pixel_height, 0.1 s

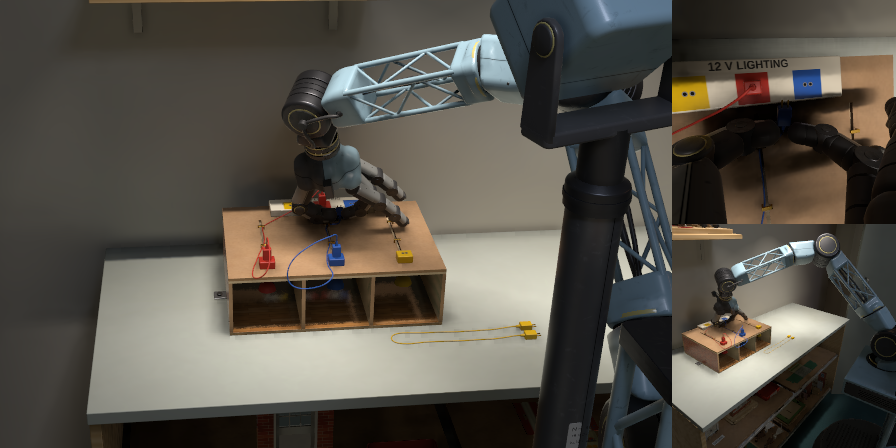R 28 866 1724, 18 91 37, 98 -19 -2, 7, tips 0 -16 158, 30 110 168, 0 14 160, -30 109 168. Base. Camera 985, 1 45 89, 100 -2 0

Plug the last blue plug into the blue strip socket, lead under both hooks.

R341215122491498502493t500502499i500499500m500496499r500500500 B500500500
